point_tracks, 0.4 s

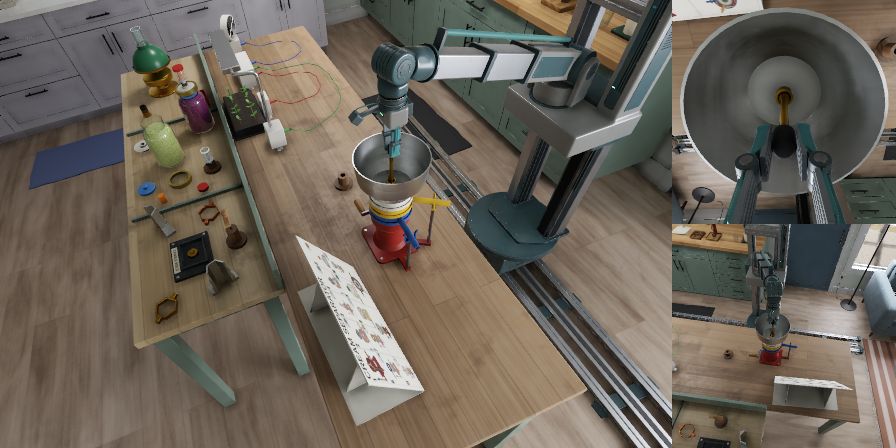R 142 -196 1015, 9 63 77, -36 -70 62, 21. Camera 1071, -9 -63 -77
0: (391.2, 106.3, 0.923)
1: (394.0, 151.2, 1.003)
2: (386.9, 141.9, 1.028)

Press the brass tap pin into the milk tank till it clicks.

0: (391.4, 111.5, 0.933)
1: (392.2, 152.9, 1.020)
2: (388.8, 148.3, 1.032)
